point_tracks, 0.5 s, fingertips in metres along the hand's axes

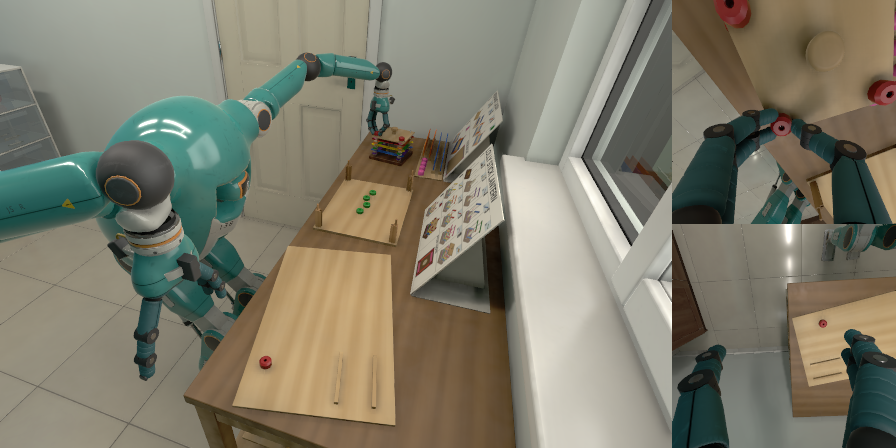R -215 141 515, -3 82 57, 31 -54 78, 126, tips 0 -75 146, 12 74 147, -12 74 147. L 175 -387 1520, -2 82 57, 63 45 -63, 13, tips 0 15 144, 12 -14 146, -12 -15 145. Base. Camera 666, 3 -82 -57
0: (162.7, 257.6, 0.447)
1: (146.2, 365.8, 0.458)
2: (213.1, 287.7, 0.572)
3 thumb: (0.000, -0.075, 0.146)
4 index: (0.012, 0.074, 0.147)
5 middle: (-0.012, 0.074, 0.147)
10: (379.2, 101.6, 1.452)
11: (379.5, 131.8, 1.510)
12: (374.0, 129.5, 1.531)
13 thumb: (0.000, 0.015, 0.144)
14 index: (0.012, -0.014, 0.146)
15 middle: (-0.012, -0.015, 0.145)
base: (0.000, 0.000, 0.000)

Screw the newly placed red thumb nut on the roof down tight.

0: (163.1, 257.5, 0.447)
1: (146.6, 365.6, 0.458)
2: (213.4, 287.6, 0.573)
10: (379.0, 102.1, 1.454)
11: (377.8, 131.9, 1.515)
12: (375.2, 130.3, 1.529)
13 thumb: (0.000, -0.003, 0.136)
14 index: (0.012, 0.000, 0.140)
15 middle: (-0.012, -0.002, 0.141)
